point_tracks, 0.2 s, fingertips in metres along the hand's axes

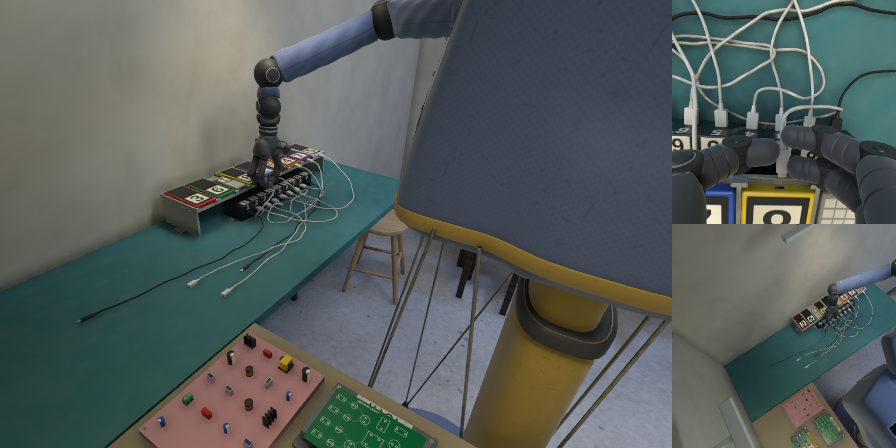R -238 -135 1284, -10 89 44, -50 34 -80, 3, tips 0 -16 158, 15 7 160, -15 14 159. Base. Camera 629, 5 -87 -49
0: (266.9, 150.0, 1.231)
1: (268.4, 183.1, 1.293)
2: (264.1, 184.8, 1.275)
3 thumb: (0.000, -0.016, 0.158)
4 index: (0.015, 0.007, 0.160)
5 middle: (-0.015, 0.014, 0.159)
base: (0.000, 0.000, 0.000)

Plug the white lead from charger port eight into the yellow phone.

0: (266.4, 149.8, 1.234)
1: (267.4, 183.3, 1.292)
2: (263.7, 184.7, 1.276)
3 thumb: (0.000, -0.005, 0.152)
4 index: (0.015, -0.002, 0.155)
5 middle: (-0.015, 0.006, 0.155)
